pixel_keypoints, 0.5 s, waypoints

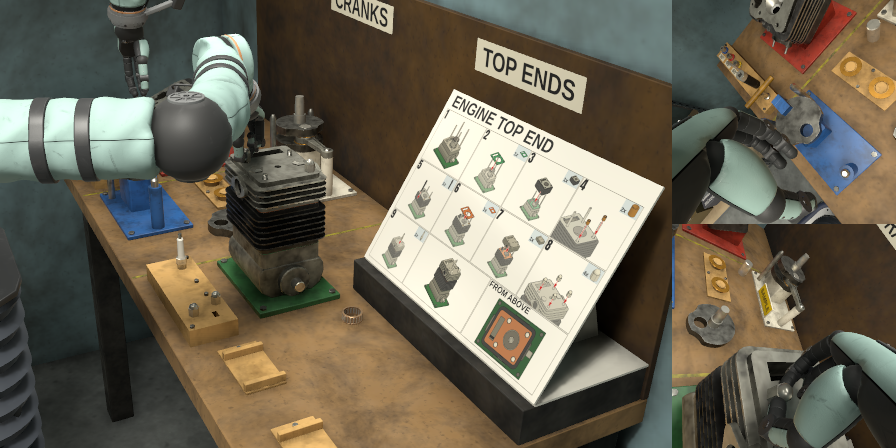R -137 -99 1297, -2 90 43, 34 -40 85, 3, tips 15 27 89, 15 50 91, 5 37 57. L -338 -236 1447, 17 98 6, 43 -2 -90, 32, tips 13 -16 105, 20 -61 105, 5 -62 105. Base. Camera 1477, 2 -90 -44

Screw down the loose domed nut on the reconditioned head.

R409292497406405505417404491t501506498i502492496m500500497 L293194500309293498303300502t500500500i500500500m500500500 B500500500
